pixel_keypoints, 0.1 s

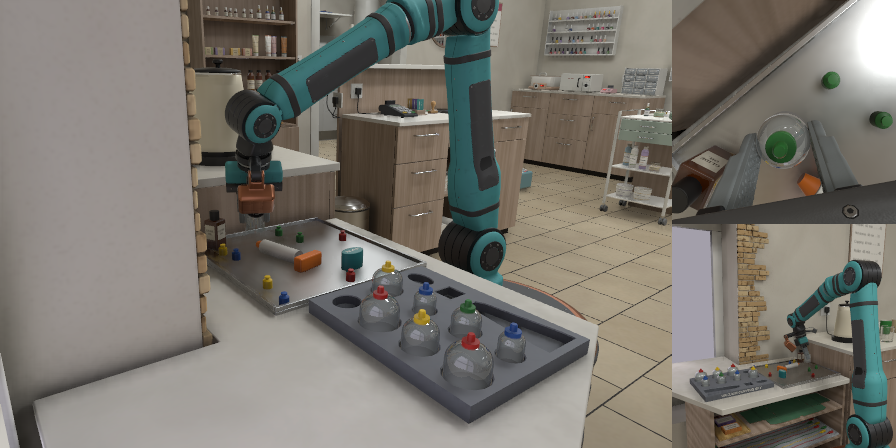R -173 -17 1077, -8 82 57, 98 -4 19, 41. Camera 1096, 2 -95 -30

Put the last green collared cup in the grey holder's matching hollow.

R430404445417484450441483448
